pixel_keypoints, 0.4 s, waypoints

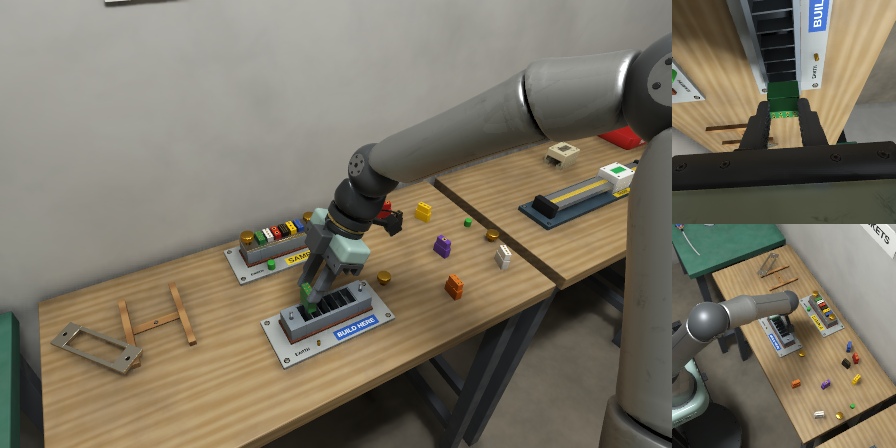R -42 104 708, -44 81 39, 46 57 -68, 28. Camera 632, 3 -77 -64

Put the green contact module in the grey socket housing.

R501513508468595493473607520
